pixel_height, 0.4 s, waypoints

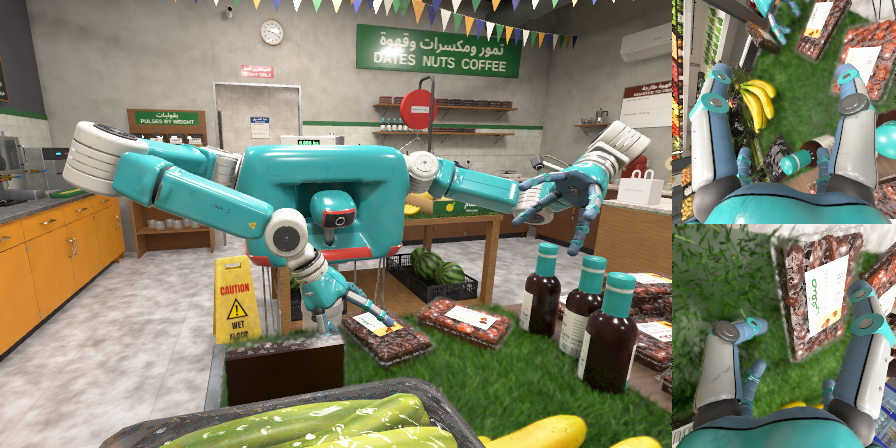R 24 316 555, 48 87 11, 79 -38 -49, 103, tips 0 -33 124, 81 0 118, 0 84 117, -42 0 123. L 371 117 574, -73 58 -35, -23 27 94, 126, tips 0 73 123, 73 0 123, 0 -73 123, -73 0 123. Camera 369, 0 22 98, 100 0 0

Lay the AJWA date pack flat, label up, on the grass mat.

R341318076501501498498t500478499i477500505m500475506r487500500 L548218252
